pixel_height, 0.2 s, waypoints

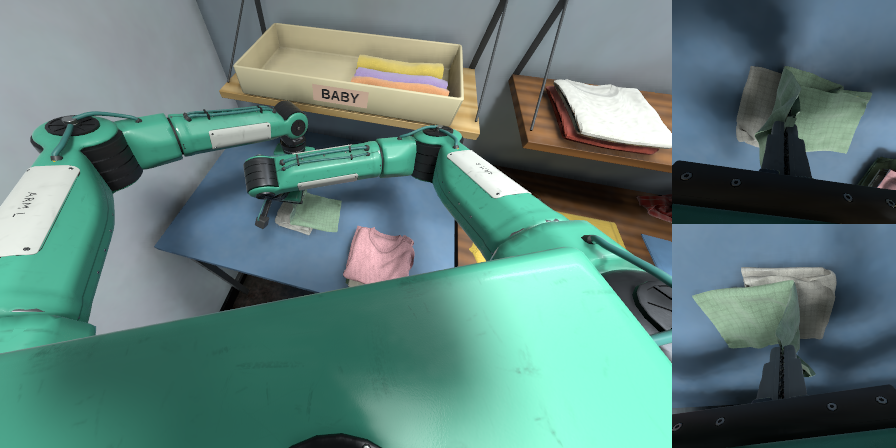R -132 554 403, 11 91 39, -98 4 17, 2. L -121 564 489, -3 100 -8, 99 1 -17, 2. Base. Camera 688, 0 87 50, 100 0 0

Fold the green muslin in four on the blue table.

R298201131500500501501 L304181121500500501501 B500500500
